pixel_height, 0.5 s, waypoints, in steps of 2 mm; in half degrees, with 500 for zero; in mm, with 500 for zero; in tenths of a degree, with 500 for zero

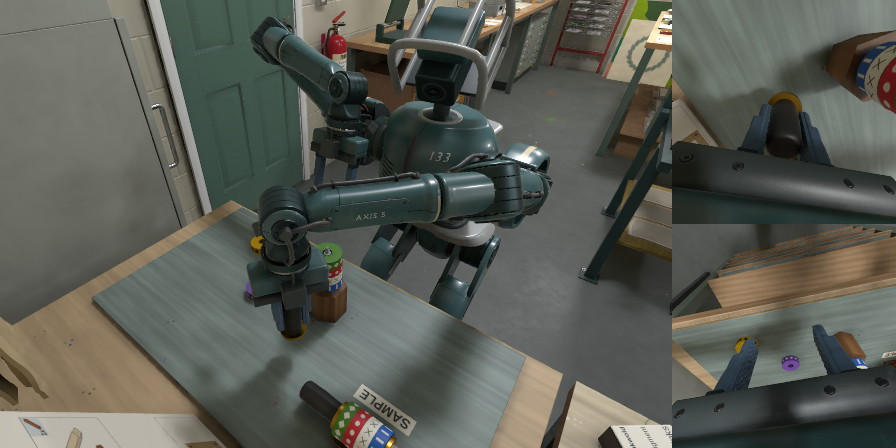R -7 442 690, -15 97 -21, 81 0 -59, 66. L -70 495 385, -1 100 0, 95 1 33, 31. Base. Camera 1456, 0 62 79, 100 0 0

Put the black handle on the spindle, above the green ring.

R331188507 L320209560501430499490 B500500500
